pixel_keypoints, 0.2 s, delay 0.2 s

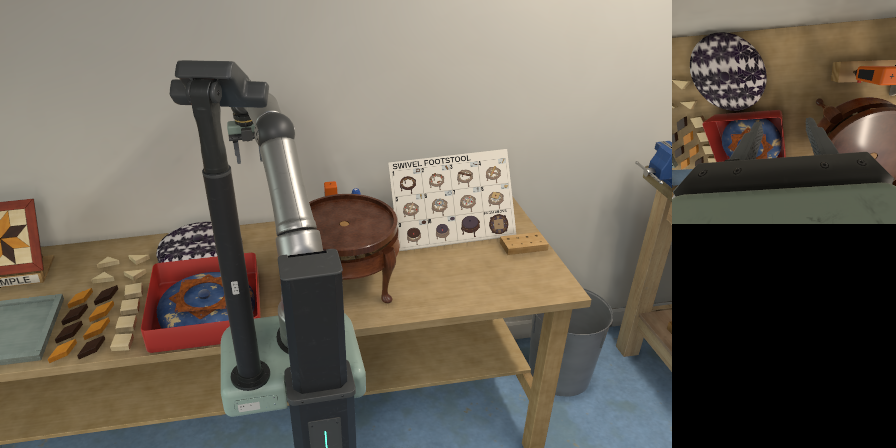R -268 -206 1951, 4 85 53, 99 -11 10, 60. Base. Camera 1224, -5 -84 -53

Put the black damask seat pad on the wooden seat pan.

R409347500 B502607500
